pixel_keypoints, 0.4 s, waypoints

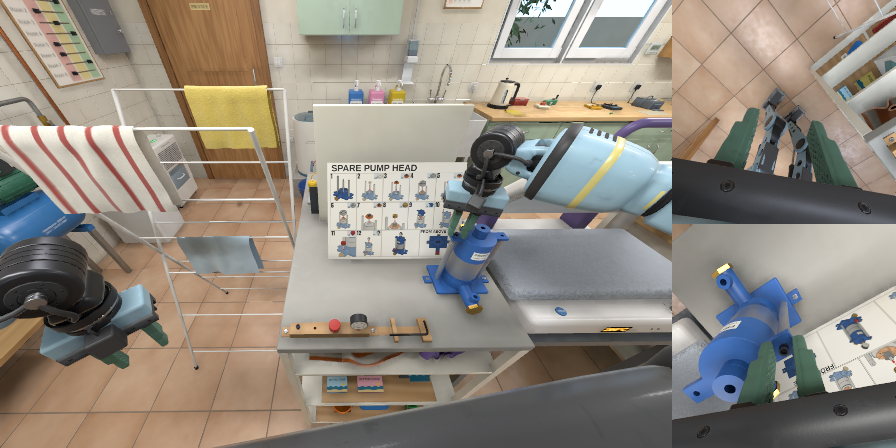R 295 18 556, 0 76 64, -95 -20 23, 18. L -338 218 402, 1 76 65, 80 -39 46, 48. Base. Head -8 40. Camera 567, 0 -77 -64

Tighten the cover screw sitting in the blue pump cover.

R640446501625506521614513479 L261632501329666501283704501 B500500500 E501500
